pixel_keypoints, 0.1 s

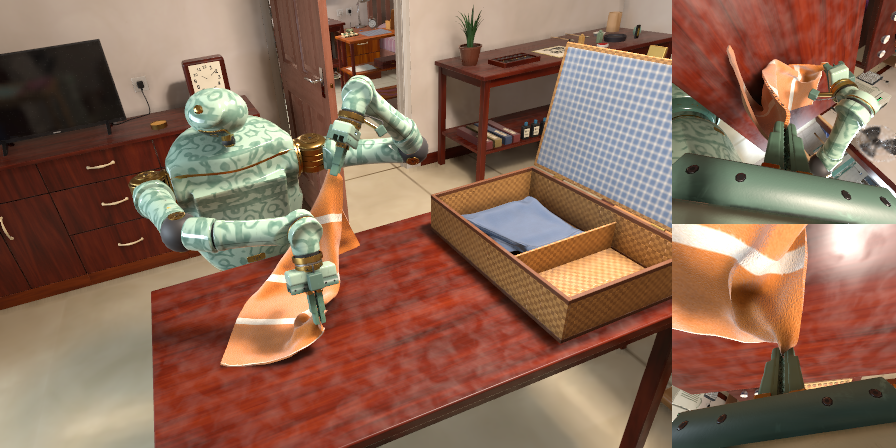R -39 216 1077, 18 97 14, 93 -21 29, 4. L -2 -136 1212, -28 96 7, -27 -1 -96, 3. Base. Camera 1596, -10 -85 -51

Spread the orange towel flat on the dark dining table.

R463554490470630494477627491 L513351495499418499502419493 B500500500
